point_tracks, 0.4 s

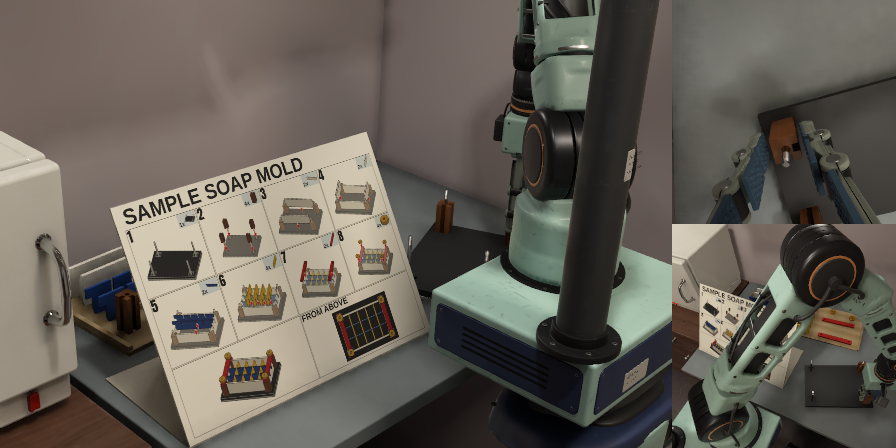R 298 -13 1728, -4 90 43, -38 38 -84, 33. Base. Camera 796, 3 -90 -43
0: (524.7, 146.8, 1.676)
1: (520.1, 208.9, 1.750)
2: (512.3, 221.2, 1.706)
base: (0.000, 0.000, 0.000)

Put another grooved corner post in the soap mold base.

0: (523.3, 111.3, 1.650)
1: (519.2, 174.0, 1.731)
2: (510.0, 189.4, 1.672)
